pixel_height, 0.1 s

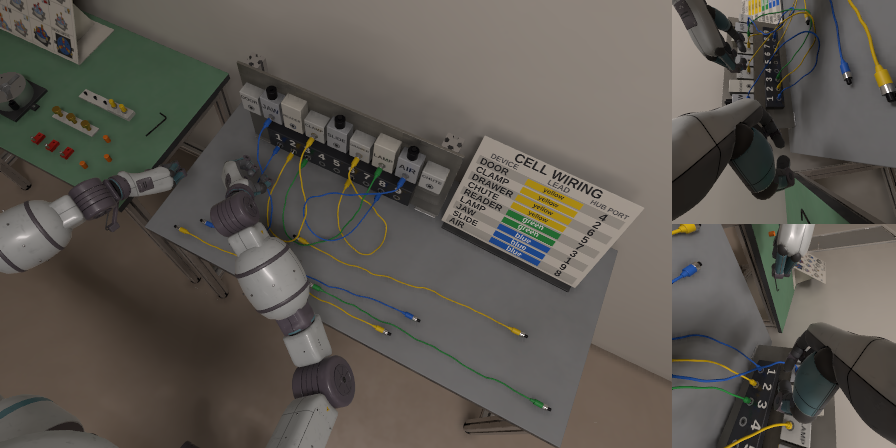R -203 1067 651, 53 60 59, -74 -1 68, 6, tips 24 39 133, 27 77 136, 9 55 92. L -497 1143 709, -6 62 79, -99 7 -13, 6, tips 25 -39 133, 27 -77 136, 9 -55 93. Base. Camera 1279, 0 91 42, 100 0 0

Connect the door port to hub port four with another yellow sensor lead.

R272187197500516501499t500500500m500500499 L166173130500488500501t500500500i501500500m500500500 B500500500
